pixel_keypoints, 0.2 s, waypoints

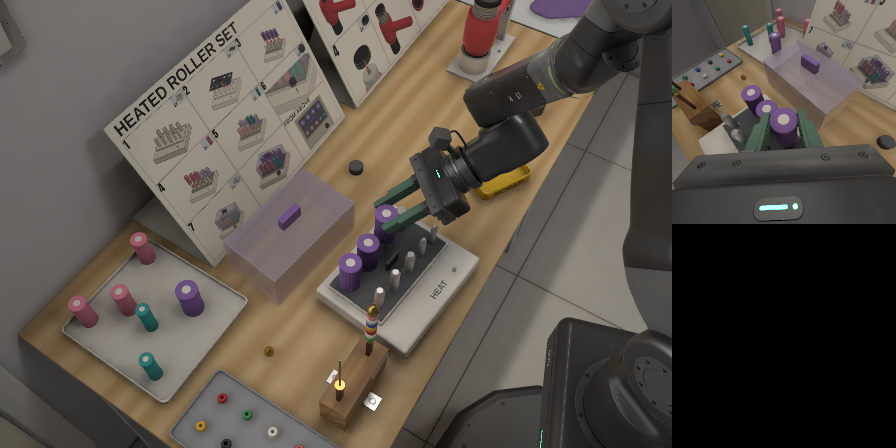R 80 -14 985, -80 48 37, -24 -80 55, 34. Base. Camera 943, 0 -56 -83

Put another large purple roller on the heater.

R613440519552513521545480515 B500500500
